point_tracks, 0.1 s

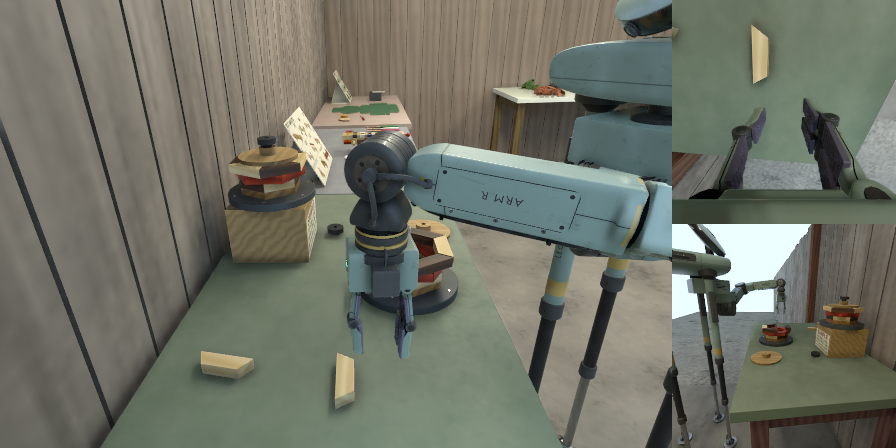R 61 157 565, 4 91 41, 100 -5 3, 47. Base. Camera 531, -4 -91 -42
0: (380.0, 261.3, 0.515)
1: (354.7, 338.8, 0.564)
2: (403.4, 336.0, 0.566)
base: (0.000, 0.000, 0.000)

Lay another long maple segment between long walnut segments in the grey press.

0: (376.0, 265.0, 0.525)
1: (351.5, 340.8, 0.574)
2: (399.5, 338.3, 0.575)
